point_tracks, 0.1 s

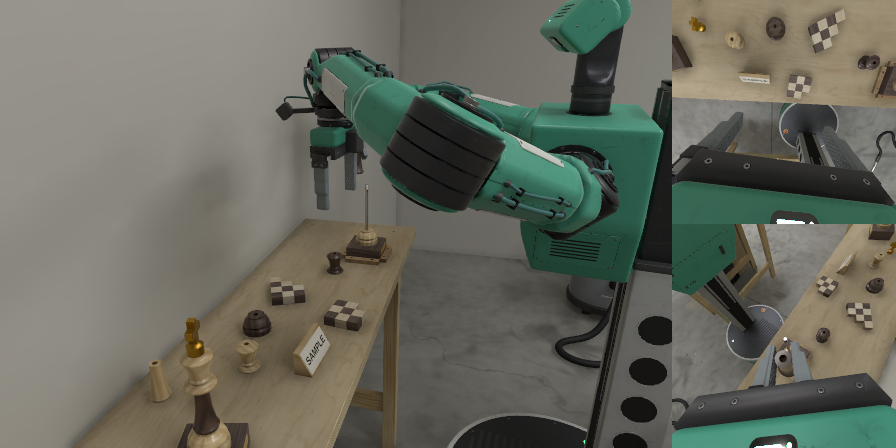R 59 -180 1272, 30 89 -35, -91 16 -37, 20. L 3 -56 874, 3 93 36, 41 -34 85, 110. Camera 553, -2 -93 -36
0: (343.5, 116.1, 1.314)
1: (364.4, 152.8, 1.279)
2: (350.7, 154.5, 1.265)
10: (334.9, 123.9, 0.831)
11: (350.6, 181.9, 0.929)
12: (320.9, 202.5, 0.819)

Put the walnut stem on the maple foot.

0: (344.8, 117.2, 1.308)
1: (362.4, 154.5, 1.269)
2: (355.5, 155.4, 1.262)
10: (335.3, 123.7, 0.832)
11: (350.8, 181.7, 0.930)
12: (321.2, 202.2, 0.819)
